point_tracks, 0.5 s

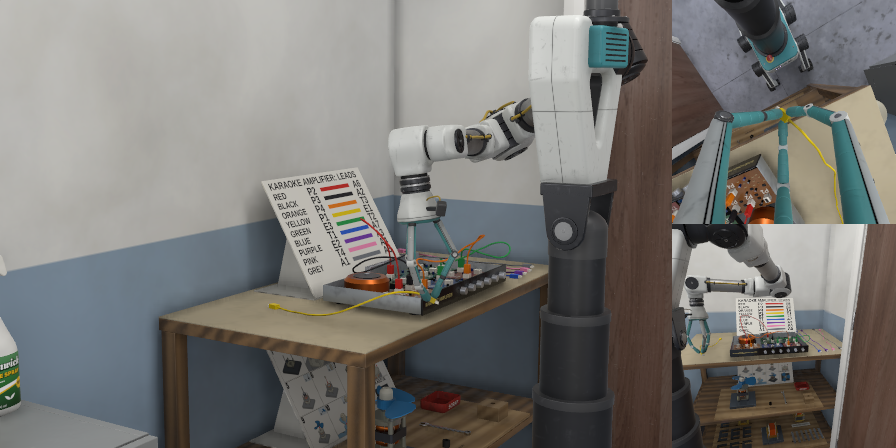R 182 138 1942, 13 99 8, -99 13 5, 9, tips 0 -9 197, 11 4 198, -11 5 199. Base. Camera 1345, 0 -99 -15
0: (420.4, 233.1, 1.933)
1: (435.5, 292.8, 1.942)
2: (420.7, 294.6, 1.943)
3: (0.000, -0.009, 0.197)
4: (0.011, 0.004, 0.198)
5: (-0.011, 0.005, 0.199)
base: (0.000, 0.000, 0.000)

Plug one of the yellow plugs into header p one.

0: (419.2, 220.7, 1.940)
1: (429.3, 280.3, 1.957)
2: (422.3, 282.1, 1.944)
4: (-0.002, 0.003, 0.194)
5: (0.002, 0.002, 0.194)
